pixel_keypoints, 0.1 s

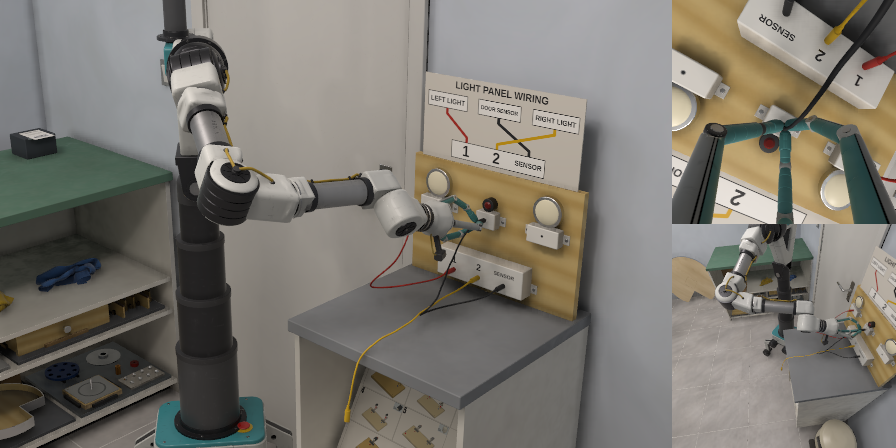R 317 -2 2084, 66 6 75, -72 -24 65, 3, tips 0 -7 198, 7 4 199, -7 6 199. Base. Camera 927, 0 -94 -35

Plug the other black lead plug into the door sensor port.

R610493502650501497629493507t500525489i470482483m531480483 B500500500
